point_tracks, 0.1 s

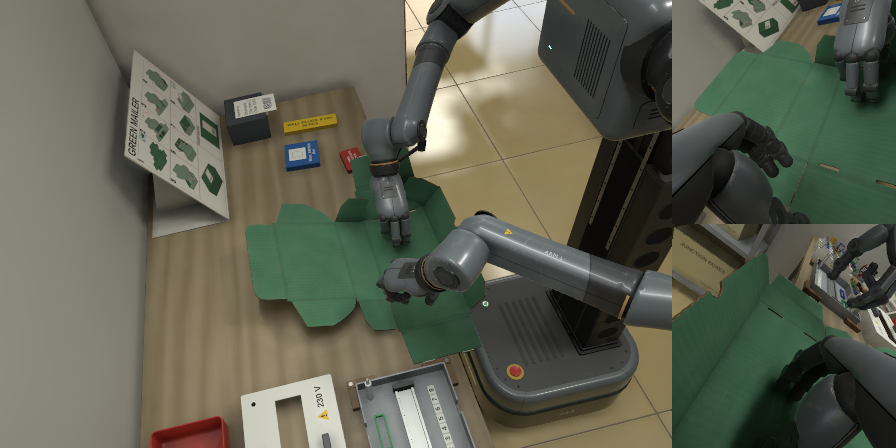R 141 11 1230, 12 64 76, 7 76 -65, 50, tips 17 13 124, 27 79 124, 6 79 124, -13 41 67. L 146 132 1025, 23 58 78, 87 24 -43, 48, tips 17 -15 123, 26 -78 125, 6 -79 124, -13 -40 67. Base. Camera 1776, -12 -64 -76
0: (395.5, 191.4, 1.139)
1: (395.0, 216.2, 1.253)
2: (399.5, 239.5, 1.207)
3: (0.017, 0.013, 0.124)
4: (0.027, 0.079, 0.124)
5: (0.006, 0.079, 0.124)
6: (-0.013, 0.041, 0.067)
10: (403.6, 259.3, 0.932)
11: (428.7, 298.3, 1.011)
12: (395.5, 287.7, 1.040)
13: (0.017, -0.015, 0.123)
14: (0.026, -0.078, 0.125)
15: (0.006, -0.079, 0.124)
16: (-0.013, -0.040, 0.067)
base: (0.000, 0.000, 0.000)

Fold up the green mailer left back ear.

0: (395.4, 193.6, 1.151)
1: (395.9, 221.2, 1.258)
2: (399.3, 239.1, 1.222)
3: (0.017, 0.018, 0.124)
4: (0.026, 0.079, 0.125)
10: (396.3, 271.1, 0.923)
11: (424.3, 305.3, 1.006)
12: (389.3, 299.5, 1.031)
13: (0.017, -0.014, 0.123)
14: (0.027, -0.079, 0.125)
16: (-0.013, -0.041, 0.067)
